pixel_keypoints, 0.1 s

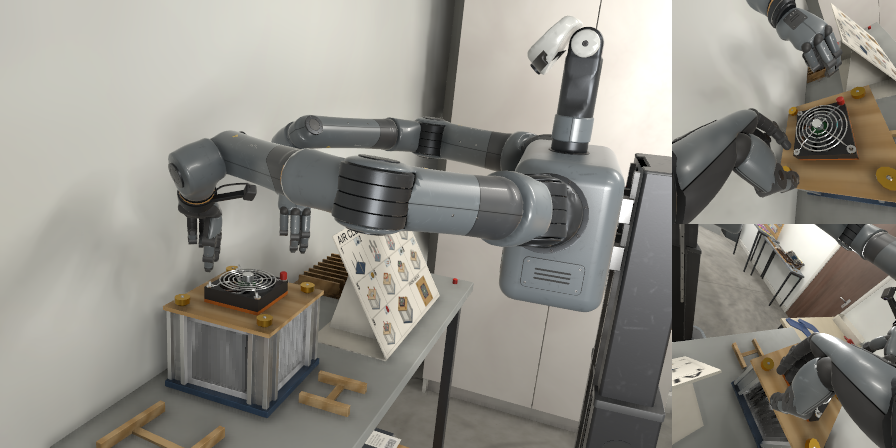R -81 39 1352, -7 95 29, 13 30 -94, 27, tips 16 25 124, 26 69 125, 6 69 125, -13 40 67. L -233 63 1173, -6 96 29, 13 29 -95, 19, tips 17 -21 124, 26 -71 126, 6 -44 75, -13 -41 66. Base. Camera 697, 6 -95 -29

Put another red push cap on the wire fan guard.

R472436537469511534468520539t500500500i500500500r500500499 L374455499373556497374543501t501500500i500500500m500500499r500500500 B500500500
